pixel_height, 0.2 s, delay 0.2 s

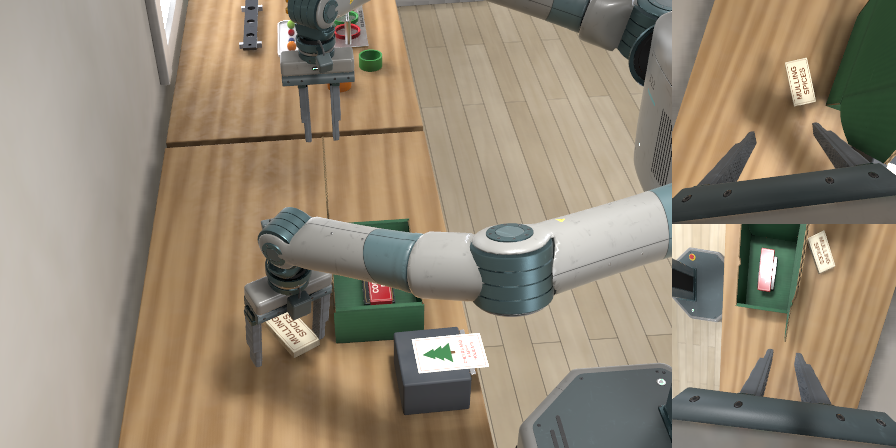R -71 991 1499, 0 100 0, -100 0 -5, 40. L -130 1128 1091, -9 98 15, 86 0 51, 104. Base. Camera 1227, -3 63 78, 100 5 0

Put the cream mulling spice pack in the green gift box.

R321131237 L278313076503492502500 B500500500
